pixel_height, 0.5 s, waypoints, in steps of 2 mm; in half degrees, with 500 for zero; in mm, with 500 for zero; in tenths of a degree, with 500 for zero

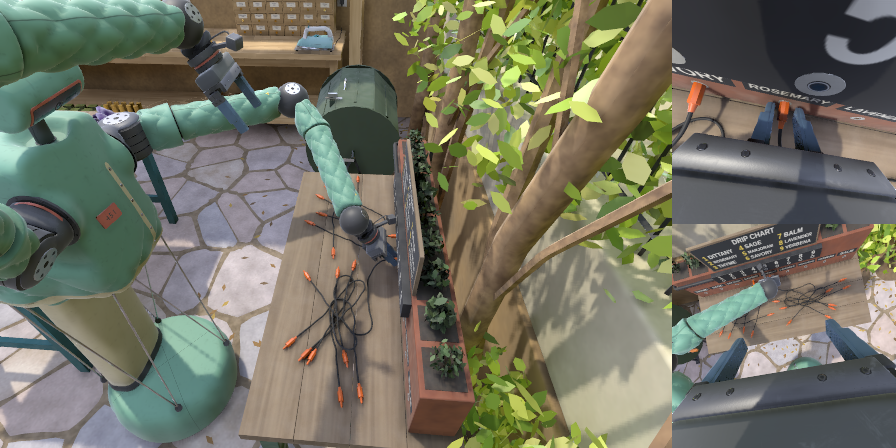R -197 381 771, 50 87 -4, -8 0 -100, 110. L 182 908 810, 64 76 -5, -8 0 -100, 26. Base. Camera 1761, -1 68 73, 100 1 0

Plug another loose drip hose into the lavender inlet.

R247112690500500500500 L375253438500478500500 B500499500
